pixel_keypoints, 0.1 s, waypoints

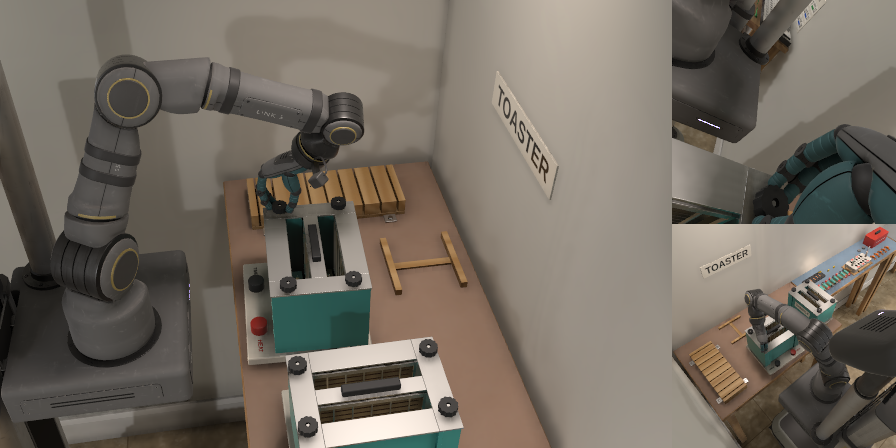R -94 -32 1323, 0 76 65, -94 -23 26, 21, tips 13 22 105, 18 57 106, 4 55 105. Base. Camera 1009, 0 -76 -65

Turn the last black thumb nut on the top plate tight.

R440383501450473501437467500t502517495i499486496m500496498 B500500500
